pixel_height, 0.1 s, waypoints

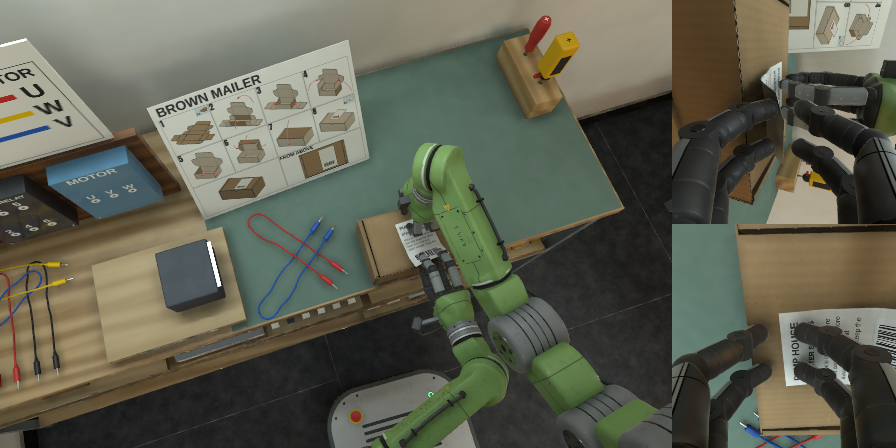R 171 1000 341, 0 100 0, 27 0 -96, 19, tips 18 -19 148, 18 16 147, -18 16 147, -18 -19 148. L 196 983 239, -26 28 92, -7 -96 27, 11, tips 18 15 147, 18 -13 146, -18 -15 147, -18 15 147. Base. Camera 1092, 0 95 31, 100 0 0

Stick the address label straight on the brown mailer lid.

R416213112500461500505t500499499i500505500m500504500r500499500 L430257110500500500502t500500500i500498501m500500500r500500500 B500501500
